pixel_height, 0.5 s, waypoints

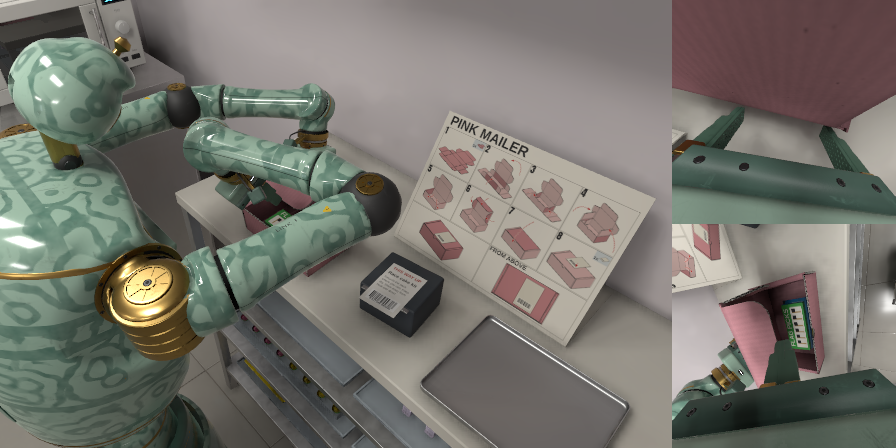R -125 607 798, 40 83 39, -61 56 -57, 0. L -61 717 956, -5 96 -28, -68 18 71, 105. Base. Camera 775, 0 65 76, 100 0 0

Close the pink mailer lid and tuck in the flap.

R273196171495501505500 L311194059 B500500500
